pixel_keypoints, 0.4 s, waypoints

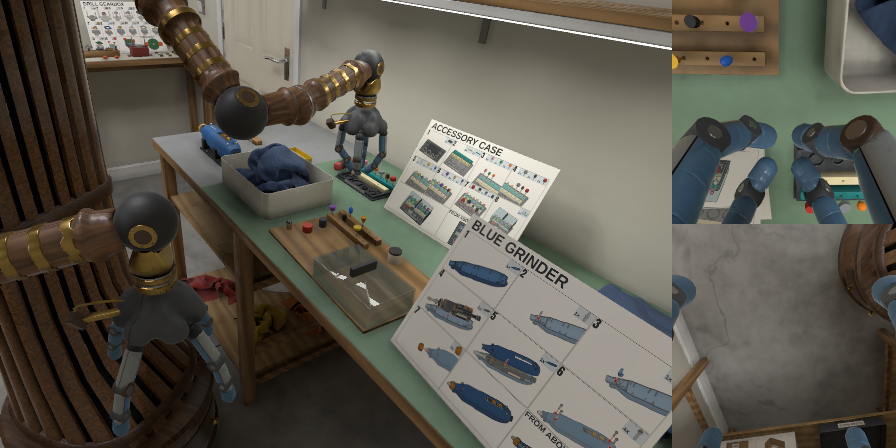R -274 241 762, -7 86 50, 34 -45 83, 195, tips 0 -110 179, 109 0 179, 0 109 179, -109 0 179. L 69 -168 1350, -5 86 51, -98 -15 15, 28, tips 0 24 179, 23 0 179, 0 -23 179, -23 0 179. Base. Camera 663, 7 -86 -50

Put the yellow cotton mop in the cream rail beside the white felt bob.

R325634500287795500371655500 L527391389512453395533458393t500500500i500500500r500500500 B500500500
